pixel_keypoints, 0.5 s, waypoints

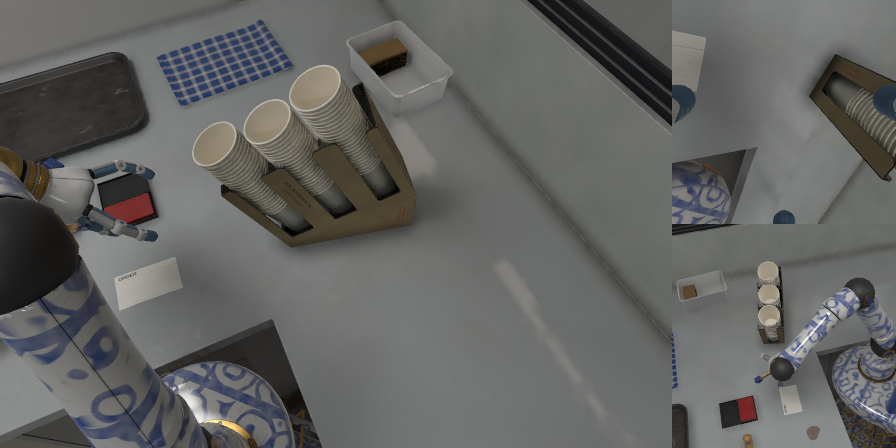R -344 -19 766, 59 25 77, 77 -44 -45, 124, tips 0 -70 147, 61 35 147, -60 35 147. Base. Camera 831, -3 -52 -86

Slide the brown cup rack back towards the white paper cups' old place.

done
